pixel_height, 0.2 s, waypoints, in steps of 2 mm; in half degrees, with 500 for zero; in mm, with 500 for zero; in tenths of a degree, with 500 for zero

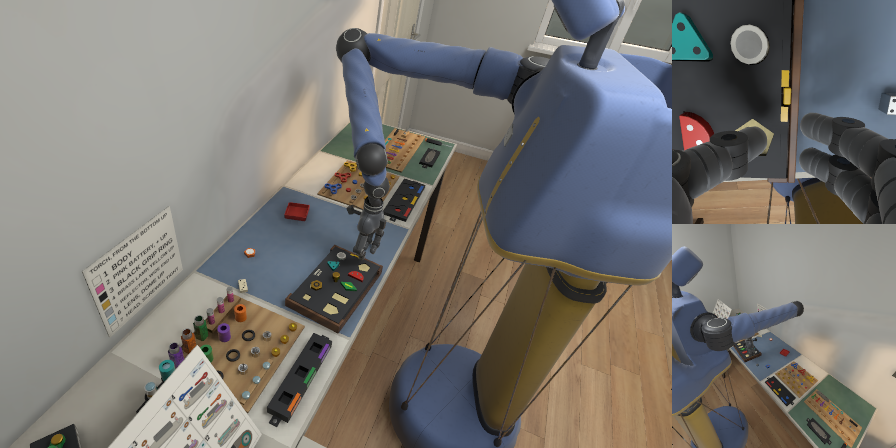R 175 1000 1085, -1 100 -1, 53 1 85, 25, tips 0 -25 175, 15 22 177, -15 24 177. Base. Camera 1901, 5 63 77, 100 -7 0

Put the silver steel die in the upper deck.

R369241446500500500499t500500501i500502501m500500501 B500500500
